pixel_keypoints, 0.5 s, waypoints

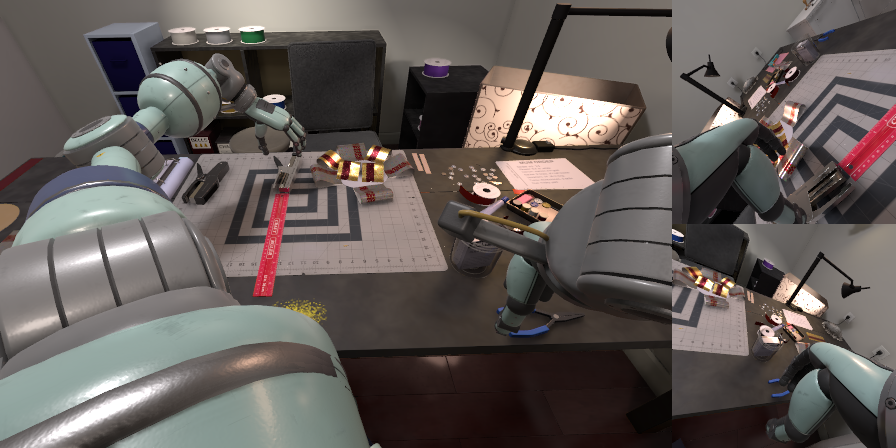R 189 84 333, 0 74 67, 56 -56 61, 46, tips 15 16 124, 21 78 126, 4 77 126, -12 78 122. L -138 -187 793, 8 60 80, -99 -4 13, 72, tips 15 -3 125, 21 -91 125, 4 -90 125, -13 -90 122. Camera 492, -1 -74 -67

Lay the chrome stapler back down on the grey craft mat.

R729488501667647505679585497t500500500i500500500m500501500r500500500 L431320450427387456460386456t500500500i500500500m500501500r500501500
